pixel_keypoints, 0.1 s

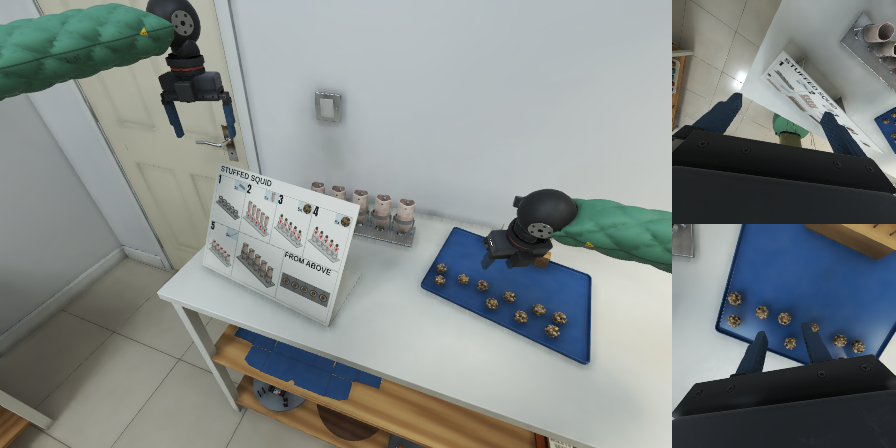R 385 94 700, 5 54 84, 100 -4 -4, 48. L -298 -212 675, 0 78 63, 100 0 0, 110. Base. Camera 637, 0 -77 -63

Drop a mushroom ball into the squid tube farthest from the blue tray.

R712536472670584457698579464 L354275500 B500500500
